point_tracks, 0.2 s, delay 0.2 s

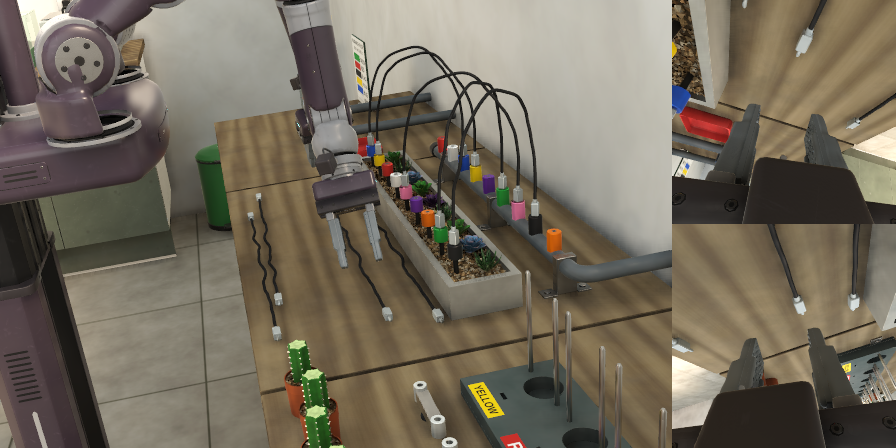R 37 49 1214, 21 96 -16, 97 -22 -6, 42. L -24 -140 1633, 2 61 79, -93 31 -21, 42. Base. Camera 589, -12 -92 -37
0: (342.3, 179.3, 1.233)
1: (339.4, 260.0, 1.215)
2: (379.3, 250.9, 1.212)
10: (321.0, 111.6, 1.537)
11: (308.8, 158.5, 1.626)
12: (337.2, 149.7, 1.639)
base: (0.000, 0.000, 0.000)

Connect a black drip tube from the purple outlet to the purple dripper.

0: (341.2, 178.2, 1.234)
1: (338.5, 258.8, 1.216)
2: (378.4, 249.7, 1.213)
10: (320.3, 111.3, 1.539)
11: (308.3, 158.3, 1.628)
12: (336.6, 149.5, 1.641)
base: (0.006, -0.008, -0.002)
